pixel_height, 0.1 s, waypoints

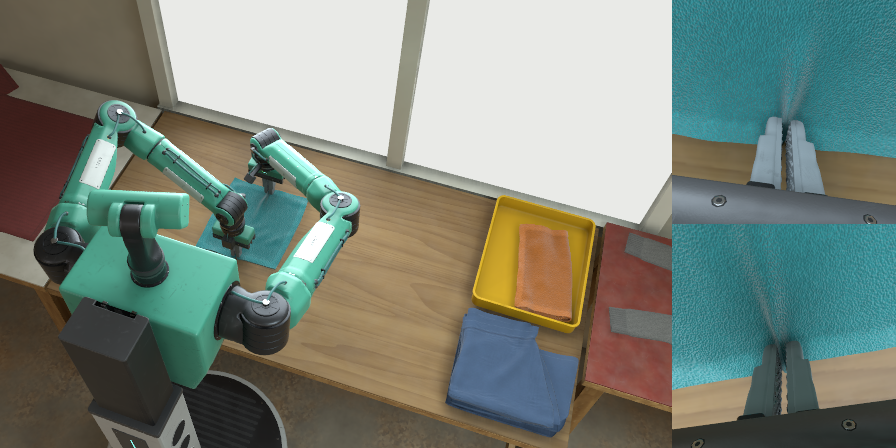R -151 1764 1418, 0 100 -1, -94 0 35, 6. L -235 1764 1183, -1 100 1, 93 1 -36, 5. Base. Camera 1780, 3 81 59, 100 -3 0

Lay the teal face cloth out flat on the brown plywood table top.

R269189013499500500501 L235251013499500500501 B500501500
